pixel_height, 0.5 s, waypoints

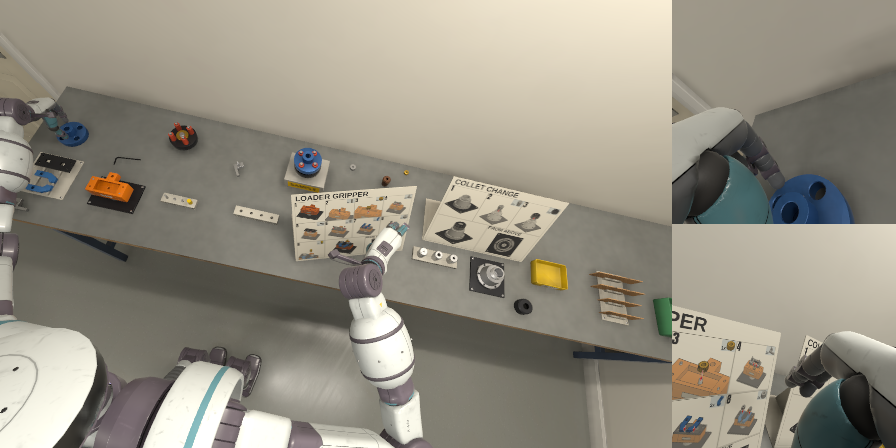R 254 923 291, 23 94 26, 63 -35 69, 119, tips 21 -14 152, 30 130 154, 6 130 155. L -933 1111 781, -1 100 -1, 26 -1 -96, 36, tips 21 -19 154, 21 -97 155, 9 -54 93. Base. Camera 1169, 10 93 35, 99 -11 0

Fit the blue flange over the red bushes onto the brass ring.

R382243246t500500500i500500500m500500500 L065127045501501500496t500495500i500502500m500500500 B500500500
